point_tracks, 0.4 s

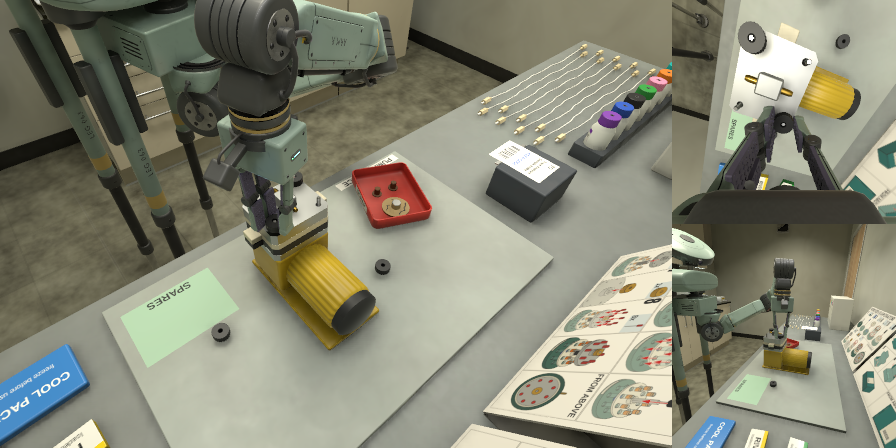R -83 -9 537, -2 67 74, 87 38 -32, 23. Base. Camera 574, 2 -67 -74
0: (263.3, 142.3, 0.448)
1: (260.3, 210.0, 0.544)
2: (286.7, 222.1, 0.530)
base: (0.000, 0.000, 0.000)

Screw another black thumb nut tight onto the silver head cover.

0: (264.2, 142.7, 0.450)
1: (252.2, 215.8, 0.538)
2: (295.6, 216.3, 0.540)
